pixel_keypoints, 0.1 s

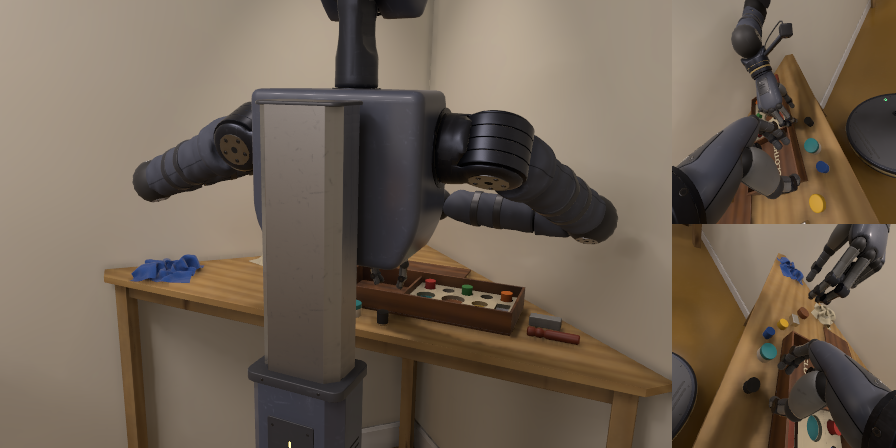R 124 132 1368, -1 97 23, -77 -16 62, 42, tips 15 18 125, 24 76 126, 6 76 126, -10 40 66, -21 39 59. L -24 25 1409, -1 97 24, -96 -8 26, 46, tips 15 -16 124, 23 -77 126, 6 -77 125, -10 -40 66, -21 -39 60. Base. Camera 550, 1 -97 -24

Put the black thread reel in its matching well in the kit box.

R548519492560599491535589494t500499500i500500500m500500500r500500499l500500500 L489440500477512499501516501t500500500i500500500m500500500r500500500l500500500 B500500500
